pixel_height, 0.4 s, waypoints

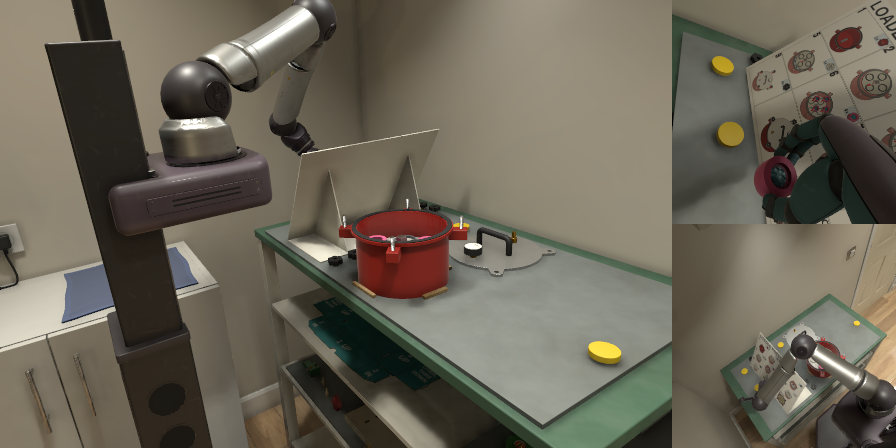R -45 354 1307, 0 100 1, 100 0 -9, 37, tips 15 19 124, 24 71 126, 6 71 125, -10 41 58, -21 40 52. Base. Camera 471, -3 33 94, 100 8 0

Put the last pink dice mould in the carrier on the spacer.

R336148248499503500485t501512498i499494499m500494498r499501498l500501499 B500500500
